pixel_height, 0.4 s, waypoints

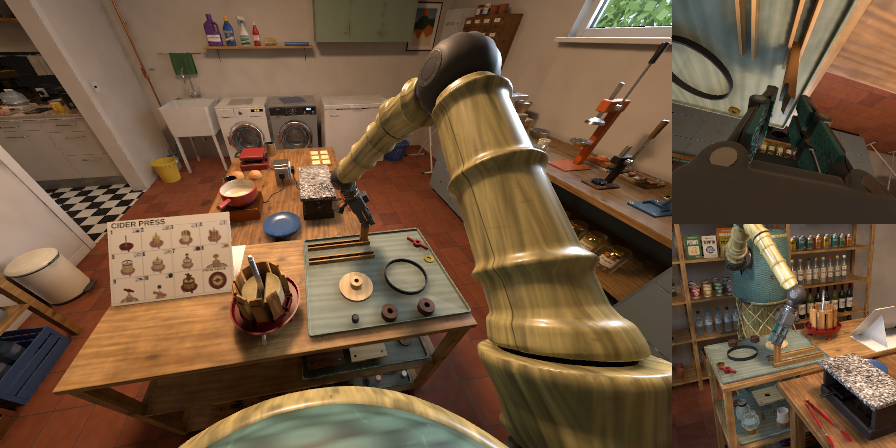R 130 594 733, 46 88 7, -14 0 99, 27. Base. Head -8 40. Camera 738, 0 64 77, 100 0 0

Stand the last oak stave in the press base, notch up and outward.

R366219145500500500473 E501500
